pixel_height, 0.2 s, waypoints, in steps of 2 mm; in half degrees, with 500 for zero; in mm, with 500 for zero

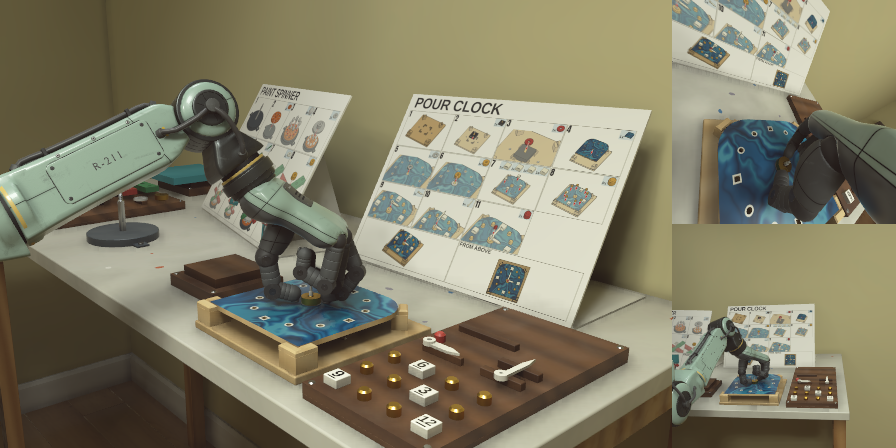R -30 308 822, -1 100 -1, 100 1 -5, 12, tips 23 34 128, 24 77 130, 8 54 76, -13 52 68. Camera 1164, 0 24 97, 100 0 0

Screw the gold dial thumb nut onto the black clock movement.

R311303429501468499499t500501500i500501500m500500501r500499501
